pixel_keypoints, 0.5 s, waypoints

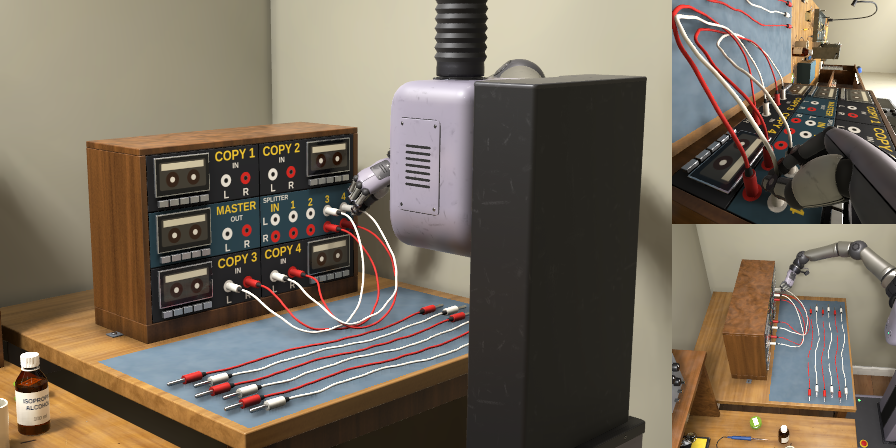R 40 -28 2006, -46 65 60, -72 13 -68, 0, tips 16 34 104, 16 45 105, 5 37 55, -8 35 49. Base. Camera 1334, 0 -98 -19

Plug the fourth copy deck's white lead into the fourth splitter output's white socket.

R547411501523472503512475499t496488501i497511500m500499507r500499507
